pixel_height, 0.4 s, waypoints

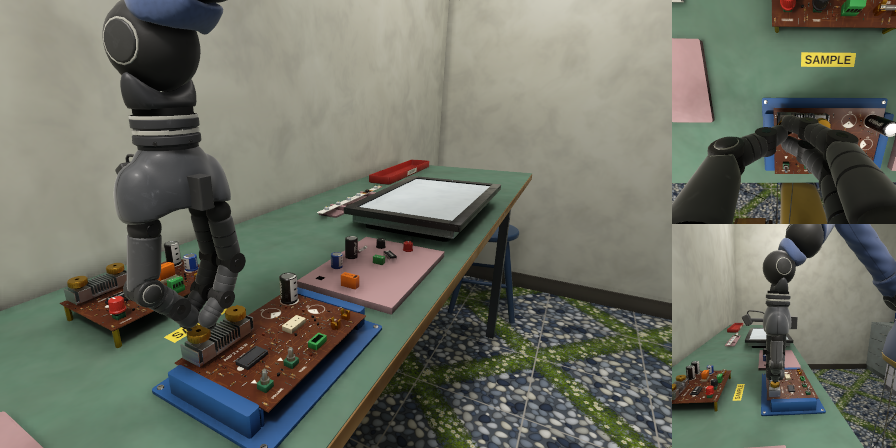R -159 218 377, 0 100 1, 58 -1 82, 0, tips 0 -7 175, 15 6 177, -15 7 178. Camera 311, 0 31 95, 100 1 0

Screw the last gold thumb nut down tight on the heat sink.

R193309093501424500500t500500500i500500500m500499500
